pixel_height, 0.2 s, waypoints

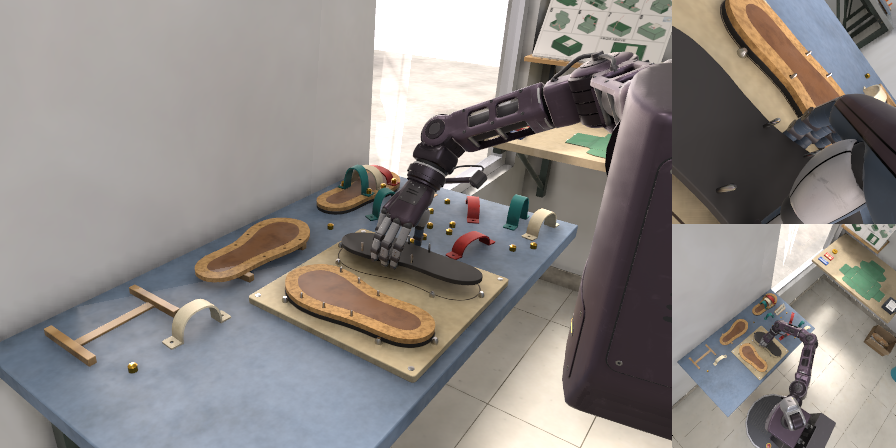R 124 471 863, -9 99 6, -60 0 -80, 77, tips 13 -7 104, 18 81 105, 4 85 105, -10 97 97, -23 78 91. Base. Camera 513, 1 44 90, 100 -2 0

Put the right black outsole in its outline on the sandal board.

R403256031502500502485t500518503i500487501m500493500r500500500l500500500 B500500500
